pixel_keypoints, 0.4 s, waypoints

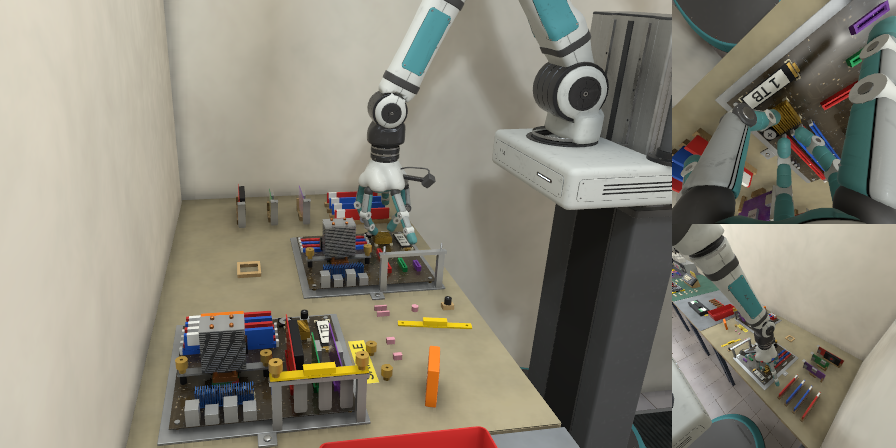R 98 3 1271, -2 93 38, -99 4 -16, 28, tips 0 -21 147, 112 -37 130, 13 18 147, -13 19 147, -112 -36 129. Base. Camera 1332, 1 -93 -38

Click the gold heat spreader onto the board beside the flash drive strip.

R547422500552500499536502501t500508500i501500500m495494500r505494500l500500500 B500500500
